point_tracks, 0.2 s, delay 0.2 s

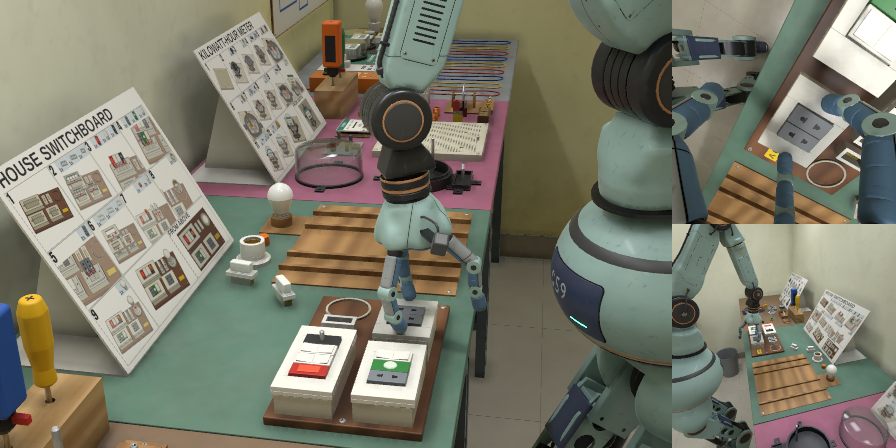R 112 102 1143, 17 92 36, -96 7 26, 94, tips 0 -69 147, 41 25 148, -42 25 148. Base. Camera 611, -3 -92 -39
0: (409.8, 216.2, 1.100)
1: (467.7, 300.5, 1.128)
2: (379.2, 305.1, 1.158)
3: (0.000, -0.069, 0.147)
4: (0.041, 0.025, 0.148)
5: (-0.042, 0.025, 0.148)
base: (0.000, 0.000, 0.000)

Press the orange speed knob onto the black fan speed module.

0: (407.0, 207.5, 1.097)
1: (467.5, 291.2, 1.124)
2: (378.4, 297.8, 1.155)
3: (0.000, -0.070, 0.147)
4: (0.042, 0.024, 0.146)
5: (-0.042, 0.024, 0.146)
